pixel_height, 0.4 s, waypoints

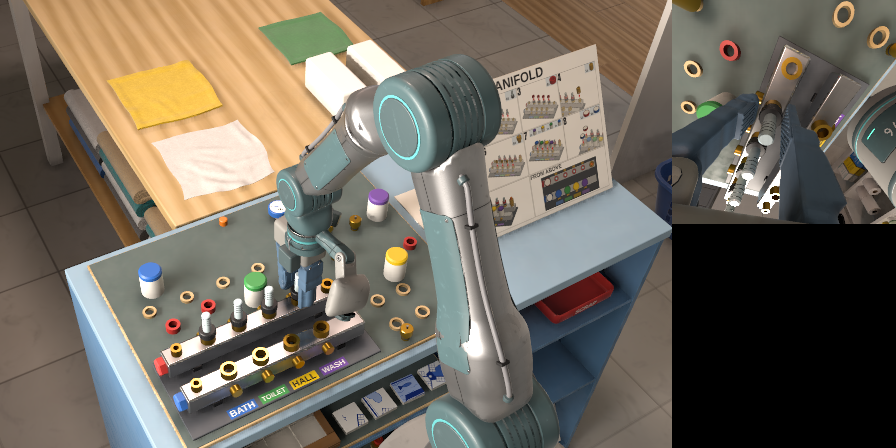R 4 1091 922, 0 100 -1, 63 -1 -77, 32. Base. Camera 1172, 4 70 71, 100 -5 0

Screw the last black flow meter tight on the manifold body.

R307290081500399500500 B500500500
